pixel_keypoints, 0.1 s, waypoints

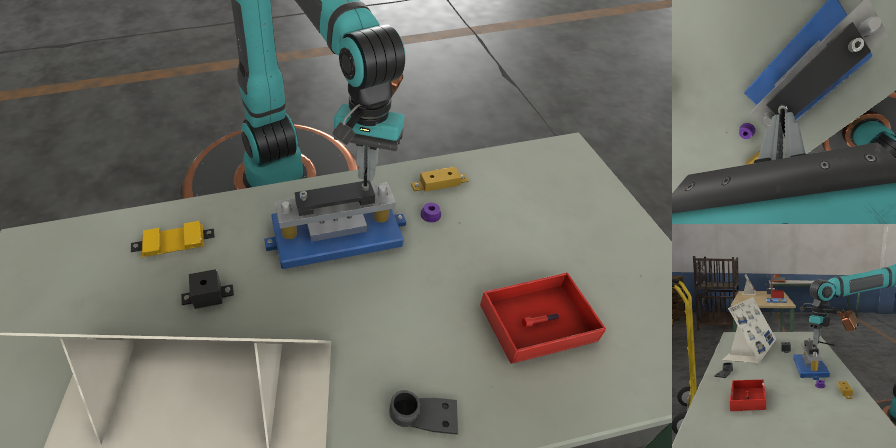R 56 -95 984, 0 72 69, -95 -22 23, 6. Base. Camera 810, -3 -67 -74

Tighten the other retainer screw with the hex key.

R530338490534421496524418495 B500500500
